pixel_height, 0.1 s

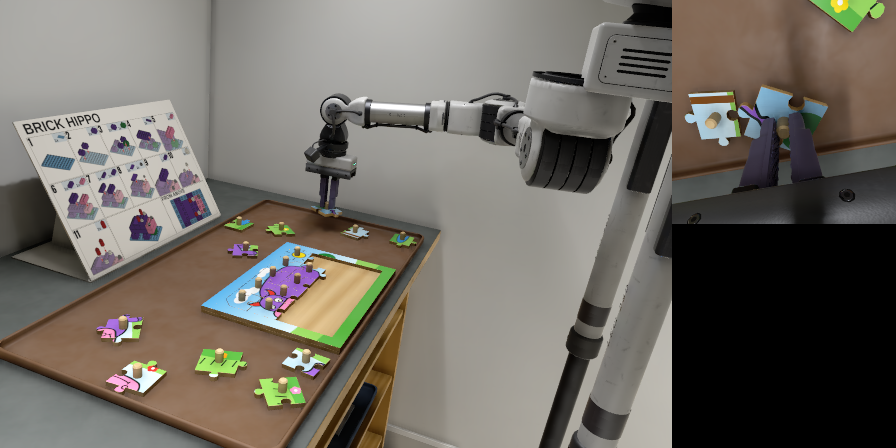R 22 411 1236, 0 100 1, -94 0 35, 11. Base. Camera 482, 4 35 94, 99 -10 0

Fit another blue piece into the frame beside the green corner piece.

R326209070500525500489 B500500500
